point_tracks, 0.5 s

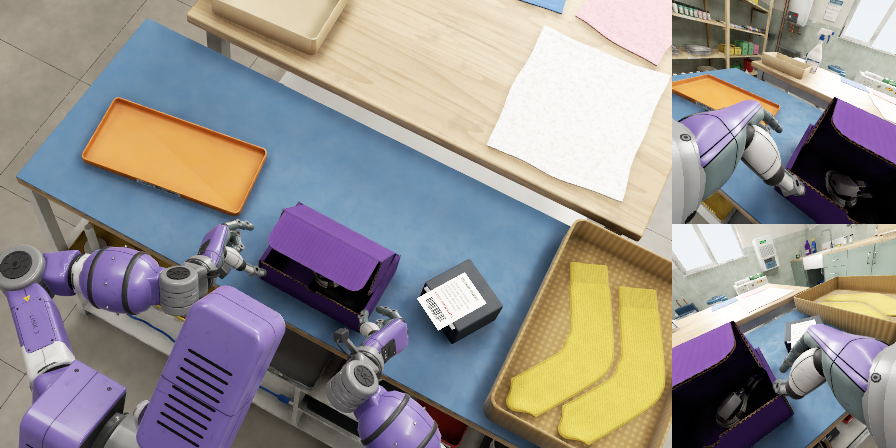R 70 168 1792, -28 -35 89, 95 -23 21, 6, tips 15 32 124, 15 62 126, 7 43 74, -10 40 66. L -158 48 1833, 68 15 72, 27 86 -43, 59, tips 15 3 124, 15 -97 125, 6 -44 74, -10 -40 66. Base. Camera 2560, 7 -45 -89
0: (393.5, 341.9, 1.684)
1: (365.9, 313.9, 1.789)
2: (378.7, 310.5, 1.794)
3: (0.015, 0.032, 0.124)
4: (0.015, 0.062, 0.126)
5: (0.007, 0.043, 0.074)
6: (-0.010, 0.040, 0.066)
10: (204.5, 239.5, 1.747)
11: (257.7, 265.8, 1.816)
12: (248.4, 230.3, 1.850)
13: (0.015, 0.003, 0.124)
14: (0.015, -0.097, 0.125)
15: (0.006, -0.044, 0.074)
16: (-0.010, -0.040, 0.066)
base: (0.000, 0.000, 0.000)

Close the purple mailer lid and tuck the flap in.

0: (407.1, 347.9, 1.631)
1: (376.9, 317.0, 1.733)
2: (389.9, 317.2, 1.742)
3: (0.015, 0.031, 0.124)
4: (0.015, 0.062, 0.125)
6: (-0.010, 0.041, 0.065)
10: (203.9, 189.0, 1.762)
11: (256.3, 227.9, 1.806)
12: (249.7, 200.4, 1.861)
14: (0.015, -0.097, 0.126)
16: (-0.010, -0.040, 0.065)
